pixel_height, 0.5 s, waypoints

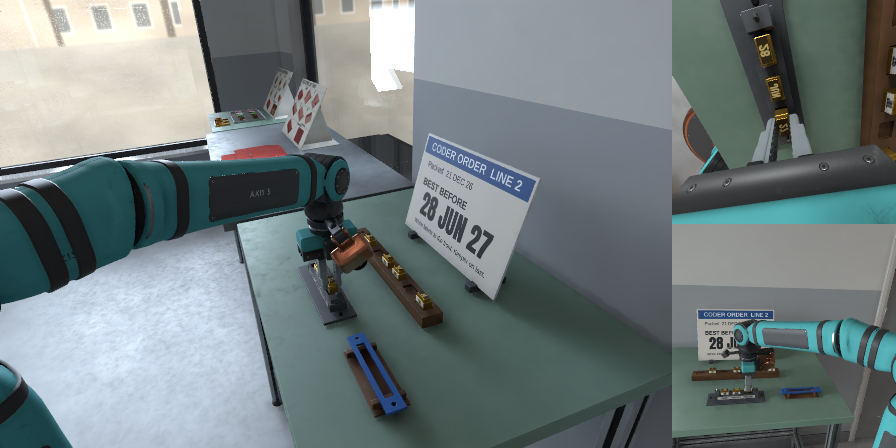R -43 471 673, 0 100 0, 95 0 32, 17. Camera 524, -3 45 89, 100 7 0

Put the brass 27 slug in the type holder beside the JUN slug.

R330284043500500500483
